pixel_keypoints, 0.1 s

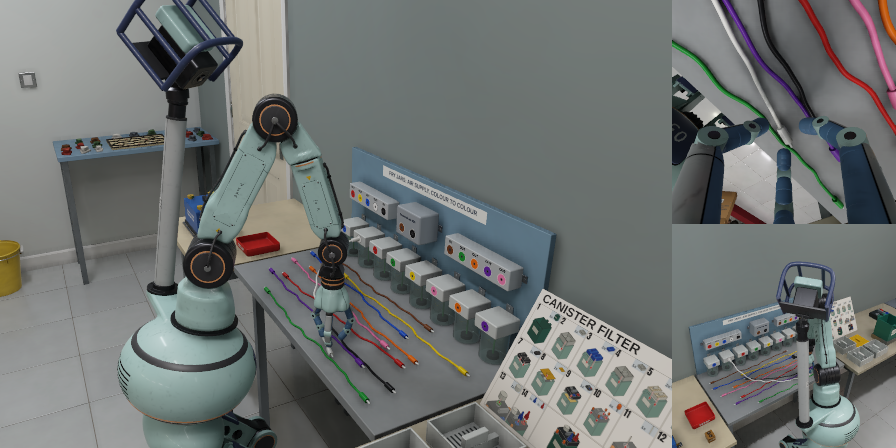R -13 295 1510, -3 94 35, 77 24 -59, 40, tips 0 -28 146, 24 14 147, -24 14 147. Base. Camera 871, 0 -93 -37

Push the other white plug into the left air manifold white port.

R495592502485647504504660501t500499500i500500500m500500500 B500500500
